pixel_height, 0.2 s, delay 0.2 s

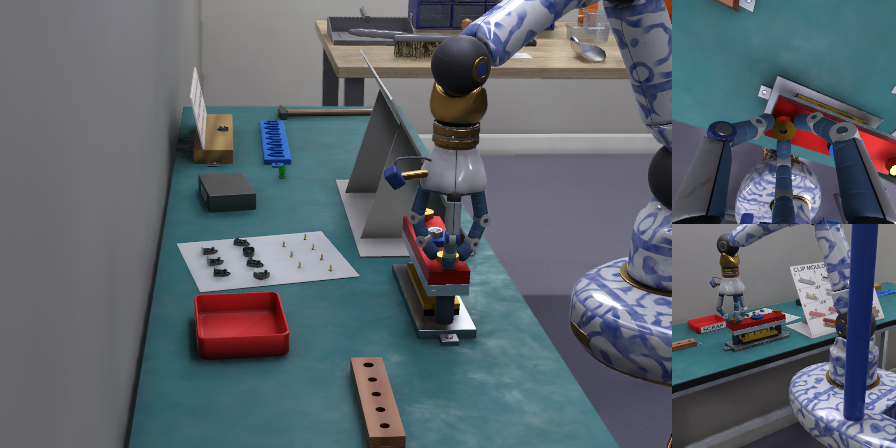R 160 510 1323, -1 100 0, 4 0 100, 26, tips 0 -21 147, 18 11 146, -18 10 146. Base. Camera 623, 1 34 94, 100 -2 0

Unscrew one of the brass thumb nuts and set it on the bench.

R447252113500389500483t500512494i487490492m513493493
